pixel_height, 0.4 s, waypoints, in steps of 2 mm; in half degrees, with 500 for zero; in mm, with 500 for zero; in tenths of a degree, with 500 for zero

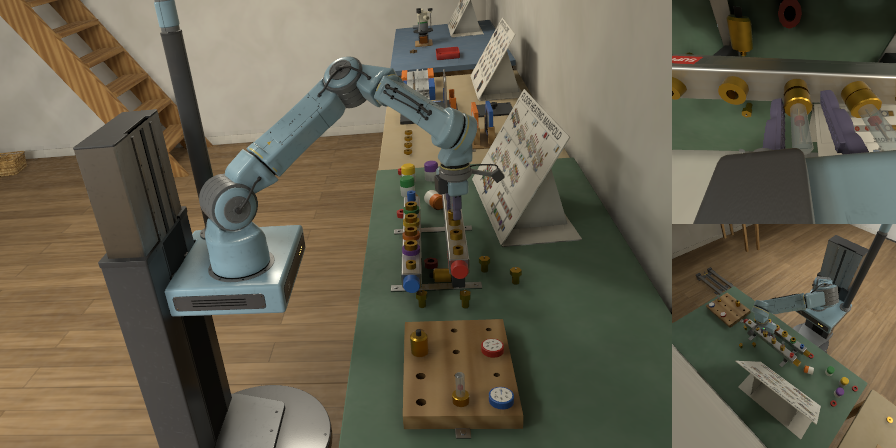R 199 634 1281, 0 100 0, -15 0 99, 37. Base. Camera 1591, -5 44 90, 99 11 0

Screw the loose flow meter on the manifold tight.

R459212478501446500500
